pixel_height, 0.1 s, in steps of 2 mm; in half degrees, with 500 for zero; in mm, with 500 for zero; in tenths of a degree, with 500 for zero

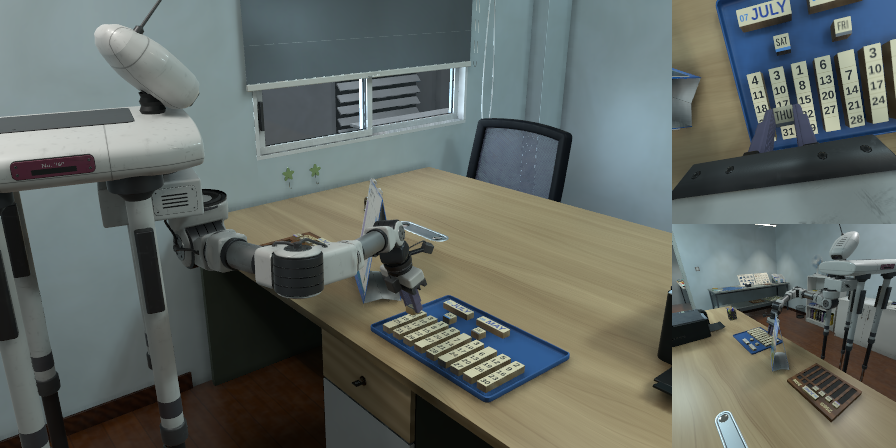R 174 724 1405, 30 93 20, 58 -1 -81, 25. Base. Camera 1558, -1 34 94, 100 3 0

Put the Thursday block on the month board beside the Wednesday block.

R387297417498500504494
